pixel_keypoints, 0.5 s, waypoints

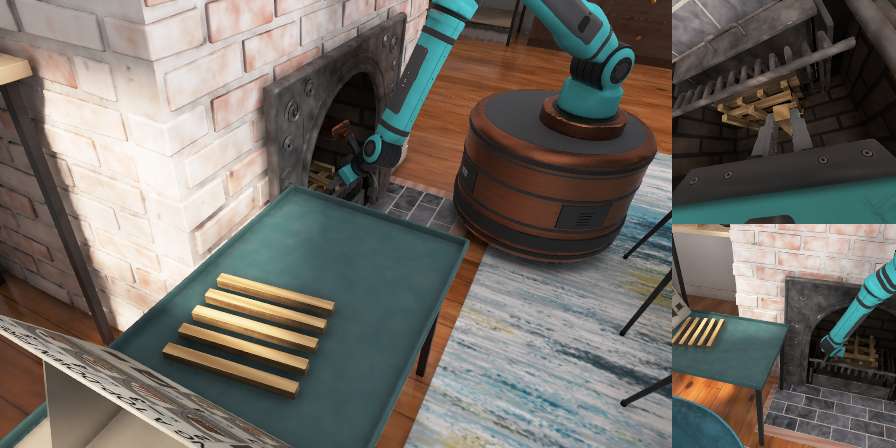R -4 -124 1445, -58 32 75, -61 44 -66, 19. Base. Camera 1100, 3 -80 -60

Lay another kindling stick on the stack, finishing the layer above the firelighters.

R494413569473434558468440562 B500500500
